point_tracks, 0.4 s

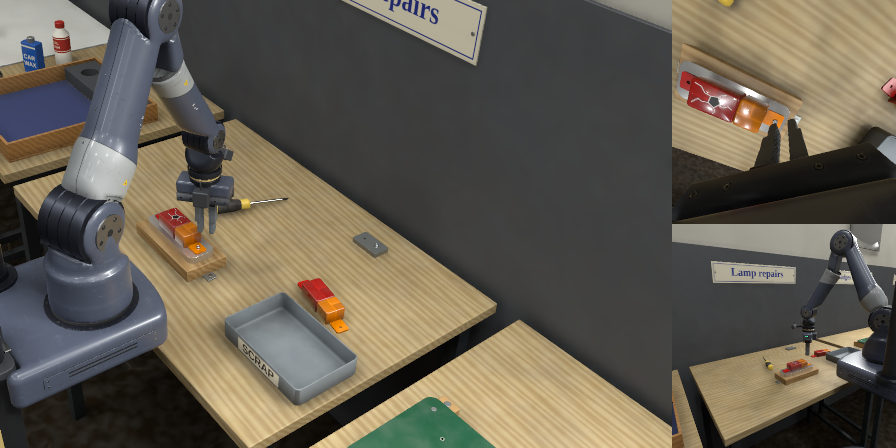R -277 5 1749, -7 81 58, 99 12 -6, 14. Base. Camera 1136, 8 -82 -57
0: (204.1, 177.8, 1.680)
1: (197.8, 224.4, 1.750)
2: (213.4, 226.4, 1.748)
base: (0.000, 0.000, 0.000)

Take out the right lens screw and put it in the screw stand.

0: (195.1, 182.7, 1.682)
1: (189.1, 228.4, 1.754)
2: (204.0, 231.6, 1.748)
